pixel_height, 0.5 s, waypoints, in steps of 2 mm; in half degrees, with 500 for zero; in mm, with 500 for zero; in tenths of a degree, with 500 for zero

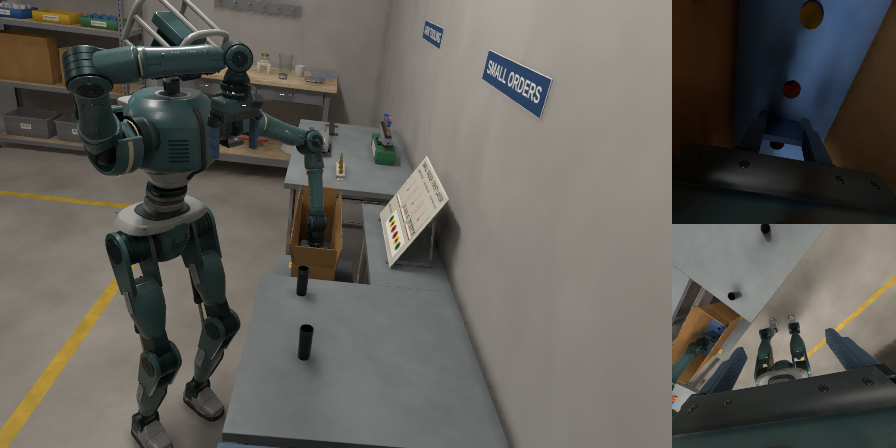R -196 384 1121, 0 100 0, -59 0 -81, 110. L 27 1035 1664, 1 100 -1, 100 -1 0, 43. Base. Camera 1685, 5 44 90, 99 -12 0

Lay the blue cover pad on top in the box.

R234147651 L311271321500501500490 B500501499
